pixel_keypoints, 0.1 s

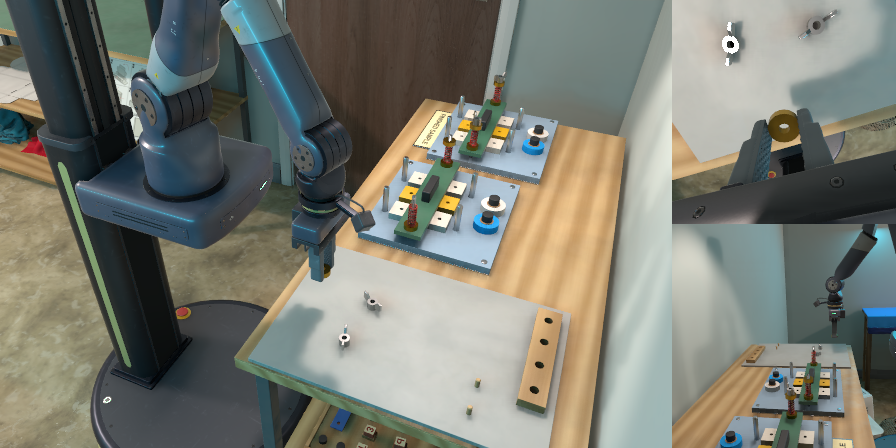R -22 70 961, 0 80 60, -44 54 -72, 27. Base. Camera 1531, 1 -79 -62

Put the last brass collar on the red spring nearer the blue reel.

R508443521509526510504536530 B500500500
